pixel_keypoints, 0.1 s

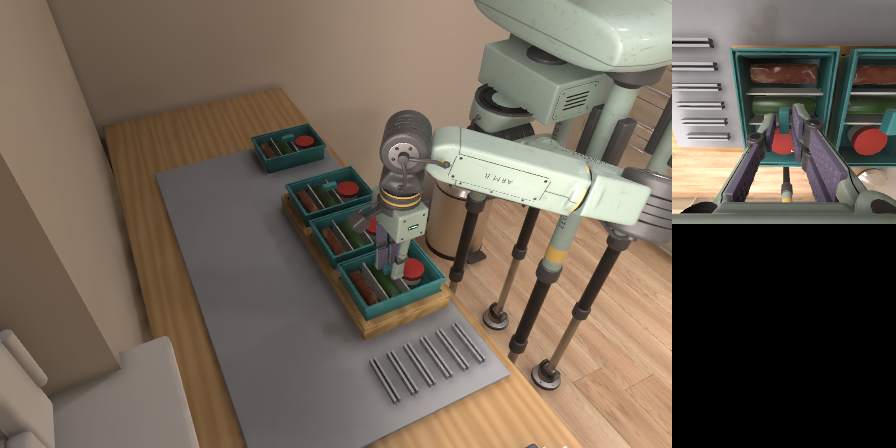R 98 68 843, 0 74 67, -43 -61 67, 20. Base. Camera 715, 0 -74 -67

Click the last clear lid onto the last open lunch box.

R561477499563570495549541503
